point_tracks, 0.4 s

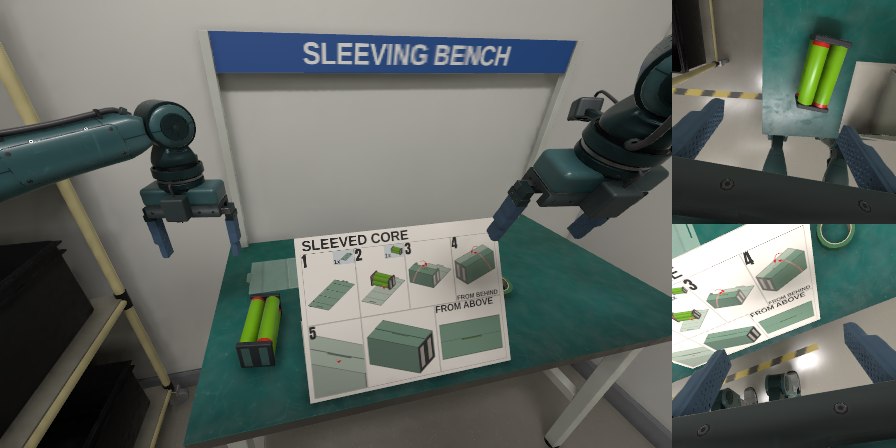R 283 8 378, -1 62 78, 100 -2 4, 110. L -237 44 477, 0 87 49, 100 -2 4, 110. Base. Head -2 29. Camera 1287, 0 -87 -48
0: (605.5, 159.2, 0.284)
1: (491.6, 229.6, 0.375)
2: (581.8, 227.3, 0.380)
10: (181.9, 183.5, 0.418)
11: (237.9, 246.8, 0.479)
12: (163.0, 248.6, 0.474)
base: (0.000, 0.000, 0.000)
head: (-0.043, 0.506)

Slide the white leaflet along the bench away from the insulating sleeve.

0: (605.3, 159.2, 0.284)
1: (491.5, 229.6, 0.375)
2: (581.6, 227.3, 0.380)
10: (182.0, 183.5, 0.419)
11: (237.9, 246.8, 0.479)
12: (163.1, 248.6, 0.474)
base: (0.051, -0.066, 0.051)
